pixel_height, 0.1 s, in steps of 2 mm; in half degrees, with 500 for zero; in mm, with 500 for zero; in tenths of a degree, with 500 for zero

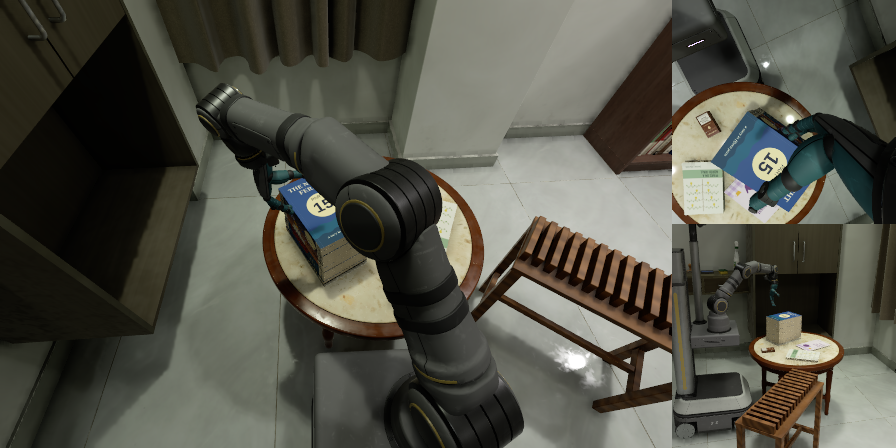R -74 480 440, 78 57 27, -52 82 -25, 81, tips 13 -11 103, 20 89 104, 5 89 105. Base. Camera 1230, 0 80 60, 100 0 0

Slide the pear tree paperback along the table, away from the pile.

R301193373491521521500t500500500i500500500m500500500 B500500500
